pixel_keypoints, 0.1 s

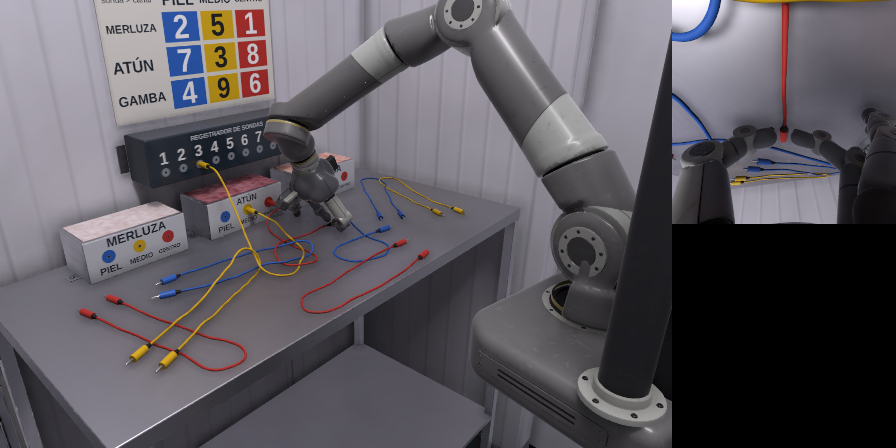R -9 -5 1214, 30 68 67, -62 -40 68, 16, tips 0 -21 158, 30 106 170, 0 19 161, -30 106 171. Base. Camera 475, -2 -92 -39

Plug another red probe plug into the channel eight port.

R477441503501502499490492503t500500500i500518487m500501500r500514490 B500500500
